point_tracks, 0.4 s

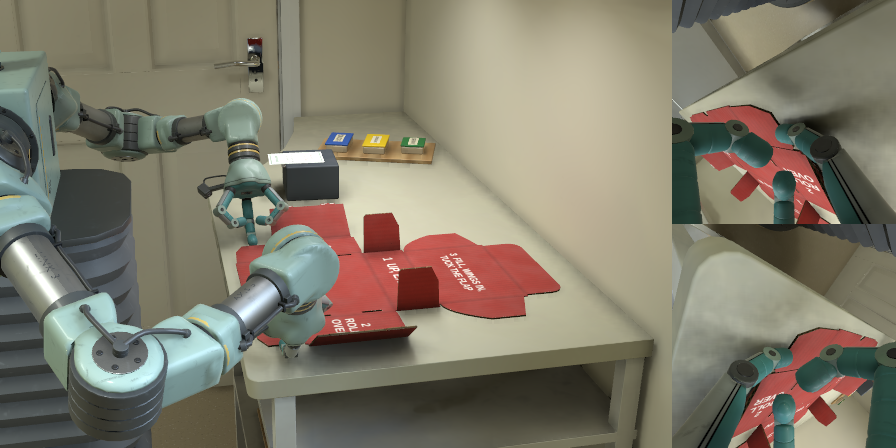R -73 169 1291, -12 51 85, -16 -85 49, 10, tips 0 1 146, 17 10 108, -16 9 108. L -153 28 1652, 12 95 -28, -16 29 94, 10, tips 0 -1 146, 17 -9 108, -17 -10 108. Base. Camera 641, 0 -93 -37
0: (291.4, 304.5, 1.189)
1: (285.8, 350.8, 1.283)
2: (283.0, 331.5, 1.298)
3: (0.000, 0.001, 0.146)
4: (0.017, 0.010, 0.108)
5: (-0.016, 0.009, 0.108)
10: (245.2, 176.7, 1.685)
11: (251.0, 240.4, 1.666)
12: (252.1, 235.8, 1.638)
13: (0.000, -0.001, 0.146)
14: (0.017, -0.009, 0.108)
15: (-0.017, -0.010, 0.108)
base: (0.000, 0.000, 0.000)

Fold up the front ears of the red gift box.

0: (290.7, 295.9, 1.190)
1: (285.1, 342.9, 1.284)
2: (282.3, 323.6, 1.299)
3: (0.000, 0.000, 0.147)
5: (-0.017, 0.010, 0.109)
10: (245.6, 172.1, 1.677)
11: (251.3, 236.1, 1.658)
12: (252.5, 231.4, 1.630)
13: (0.000, 0.001, 0.147)
